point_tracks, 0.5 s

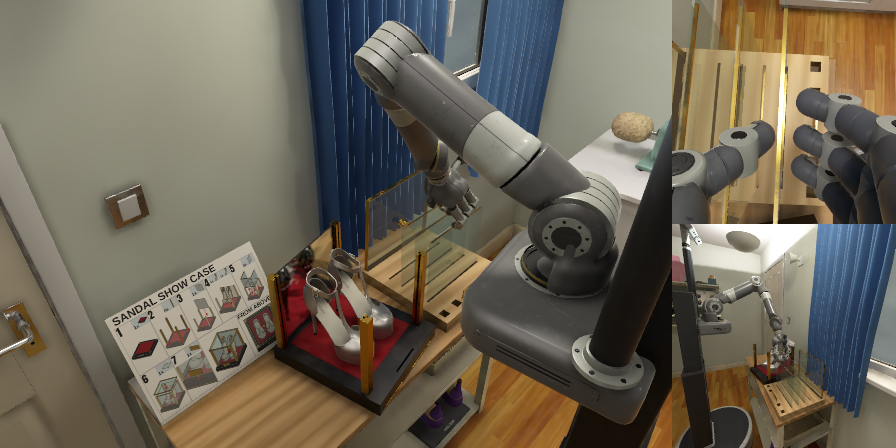R 333 -33 1425, 40 49 77, 70 39 -60, 14, tips 0 -19 176, 30 18 178, 0 18 178, -30 18 178. Base. Camera 1814, -4 -82 -57
0: (444.0, 187.9, 1.332)
1: (448.9, 209.1, 1.436)
2: (458.9, 213.6, 1.415)
3: (0.000, -0.019, 0.176)
4: (0.030, 0.018, 0.178)
5: (0.000, 0.018, 0.178)
6: (-0.030, 0.018, 0.178)
base: (0.000, 0.000, 0.000)

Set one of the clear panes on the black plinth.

0: (445.2, 197.3, 1.362)
1: (449.8, 217.4, 1.465)
2: (459.9, 222.0, 1.444)
3: (0.000, -0.020, 0.176)
6: (-0.030, 0.017, 0.178)
